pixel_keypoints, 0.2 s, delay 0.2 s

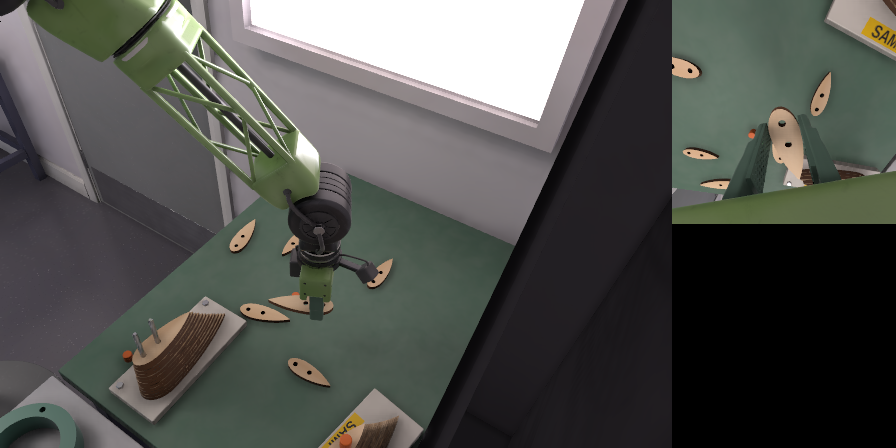R -31 143 890, -4 71 70, -9 70 -71, 35. Camera 827, 4 -71 -70

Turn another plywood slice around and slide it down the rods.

R443550449455608449436637458
